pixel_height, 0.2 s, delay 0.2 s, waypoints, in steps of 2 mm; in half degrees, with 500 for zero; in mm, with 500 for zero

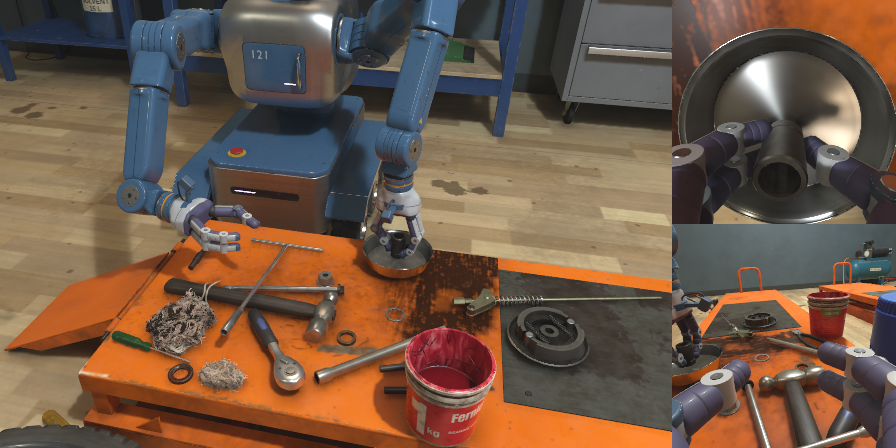R -169 572 884, 91 8 -41, -41 0 -91, 48, tips 0 -33 146, 12 32 147, -12 32 147. L 141 677 992, 6 100 -1, -90 6 44, 18, tips 0 19 144, 12 -16 146, -12 -15 146. Camera 885, 1 53 85, 100 -1 0

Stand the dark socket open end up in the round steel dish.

R241231157500499500501t500500500i500501500m500500500 L397251098500500500486t500460474i500535480m500535480
